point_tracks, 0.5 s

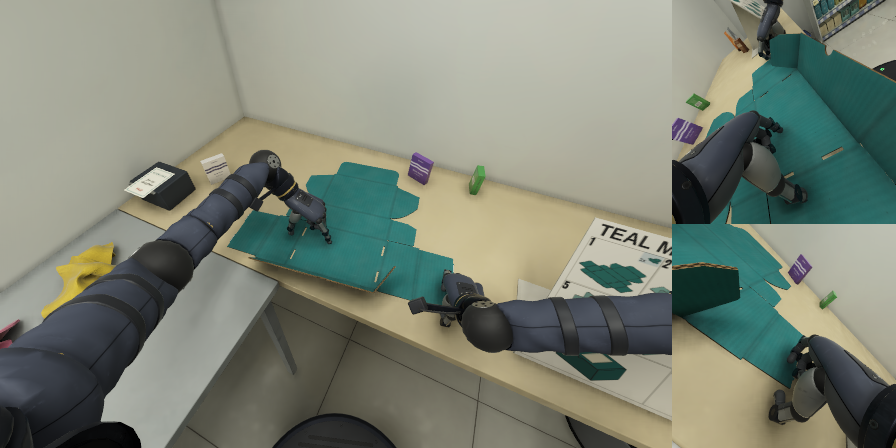R 246 182 644, 3 58 82, 24 -80 56, 29, tips 16 17 107, 16 77 107, 6 44 74, -10 40 66, -22 39 60. L -67 32 755, 0 70 72, -96 -20 19, 66, tips 16 10 123, 15 -99 126, 6 -44 74, -10 -40 66, -21 -39 60. Base. Head 6 49. Camera 604, 0 -66 -75
0: (459.0, 280.5, 0.546)
1: (441.4, 312.1, 0.631)
2: (441.9, 291.9, 0.658)
3: (0.016, 0.017, 0.107)
4: (0.016, 0.077, 0.107)
5: (0.006, 0.044, 0.074)
6: (-0.010, 0.040, 0.066)
7: (-0.022, 0.039, 0.060)
10: (307.0, 201.6, 0.669)
11: (295.2, 231.7, 0.763)
12: (325.4, 238.3, 0.747)
13: (0.016, 0.010, 0.123)
14: (0.015, -0.099, 0.126)
15: (0.006, -0.044, 0.074)
16: (-0.010, -0.040, 0.066)
17: (-0.021, -0.039, 0.060)
base: (0.000, 0.000, 0.000)
head: (0.105, 0.855)

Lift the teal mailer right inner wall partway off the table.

0: (458.7, 273.3, 0.558)
1: (441.5, 305.3, 0.642)
2: (442.0, 285.9, 0.669)
3: (0.016, 0.016, 0.107)
7: (-0.021, 0.039, 0.060)
10: (306.8, 207.4, 0.682)
11: (297.0, 237.3, 0.773)
12: (321.5, 242.9, 0.760)
13: (0.019, 0.007, 0.123)
14: (0.017, -0.092, 0.127)
17: (-0.021, -0.040, 0.059)
head: (0.102, 0.853)
